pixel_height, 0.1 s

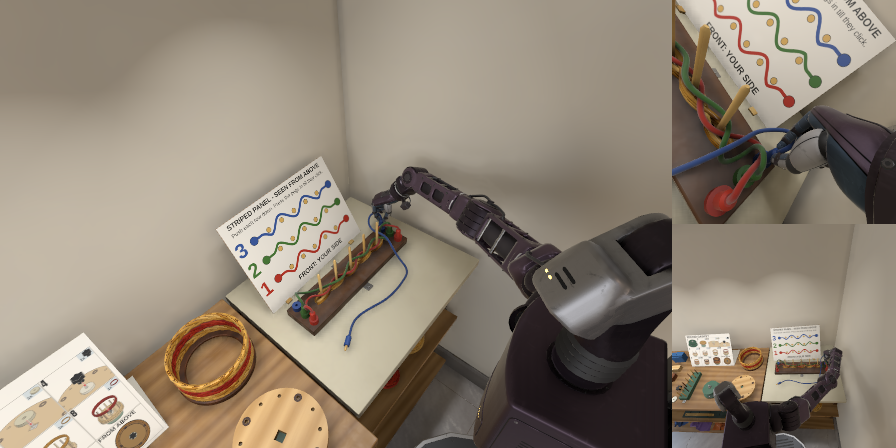R 85 826 898, -1 100 1, -93 -1 37, 0, tips 12 31 105, 13 49 106, 5 36 62, -8 34 55, -18 33 49. Base. Camera 908, -5 68 73, 100 8 0

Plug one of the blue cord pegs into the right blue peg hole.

R381220069500500499500t501509497i501491497m500500499r500500498l500500498 B500500500
